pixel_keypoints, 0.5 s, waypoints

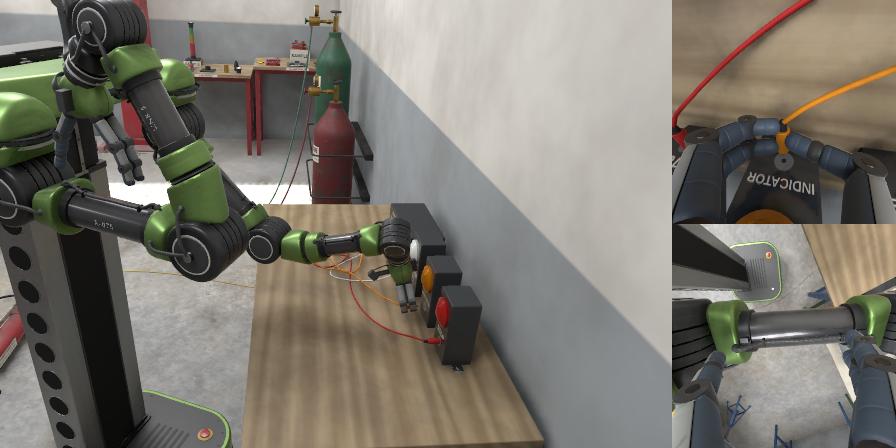R -396 -93 832, -5 89 44, 95 18 -27, 126, tips 0 -75 146, 12 74 147, -12 74 147. L 189 221 1329, 21 94 28, 2 -29 96, 4, tips 0 9 126, 12 -11 130, -12 -12 131. Base. Camera 1614, 5 -89 -44

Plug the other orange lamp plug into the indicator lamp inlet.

R248305500225404500298424500 L564562502571622499572626505t500482486i500518489m500520487 B500500500
